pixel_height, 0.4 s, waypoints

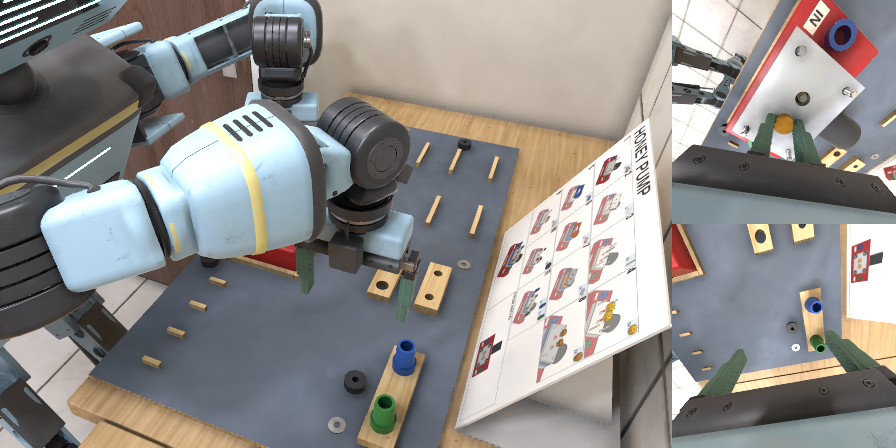R 27 471 458, -1 100 0, 93 0 -36, 110. L -78 492 779, 0 100 0, 100 0 1, 26. Base. Camera 626, 1 62 78, 100 -1 0

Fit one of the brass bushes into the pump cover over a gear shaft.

L285163135500500500514 B500500500
